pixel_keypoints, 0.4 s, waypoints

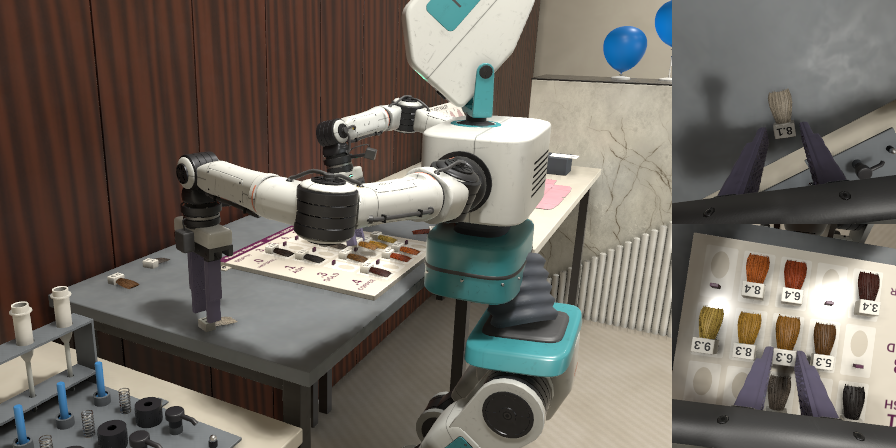R 46 35 1569, 21 96 16, -49 24 -84, 29. L -236 157 1183, -1 96 29, 64 23 -74, 43. Base. Camera 524, 1 -96 -29

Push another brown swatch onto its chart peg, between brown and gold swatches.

R508458503521526500514532507 L368549505 B500500500
